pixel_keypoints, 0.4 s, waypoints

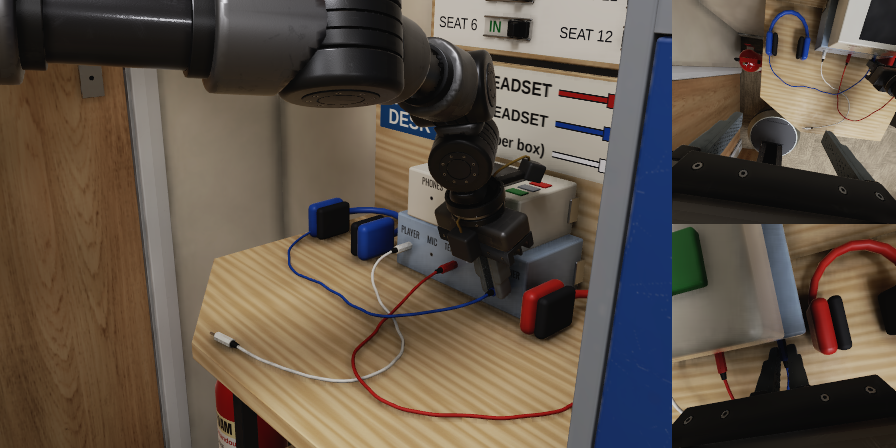R 207 78 909, 30 78 56, 63 28 -73, 11. L -89 -271 943, 0 93 36, 55 30 -78, 110. Camera 1166, 0 -93 -36

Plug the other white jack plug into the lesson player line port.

R641480499642579506673599490 L429099499
